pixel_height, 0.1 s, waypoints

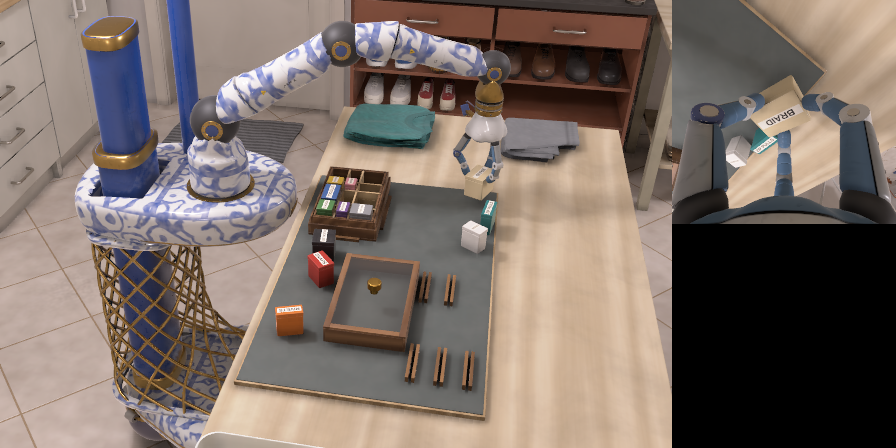R 338 936 1638, 0 100 0, 99 -1 -10, 49, tips 0 -33 146, 27 16 146, -29 17 146. Base. Camera 1038, 0 55 83, 100 0 0

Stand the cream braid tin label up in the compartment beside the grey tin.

R470156140500501501486t500509497i491494497m511493496 B500500500
